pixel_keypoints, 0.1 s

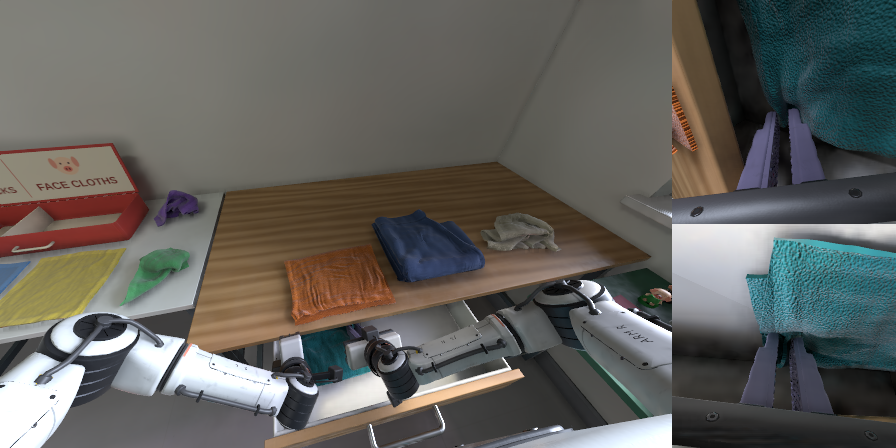R 52 312 663, -24 14 96, -96 12 -26, 14. L -126 336 634, -23 13 97, 16 98 -10, 12. Base. Head -12 42. Camera 1369, 0 -74 -67

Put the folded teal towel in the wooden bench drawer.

R532678505523653506509659502 L457706505456688503454666505 B500500500 E501500
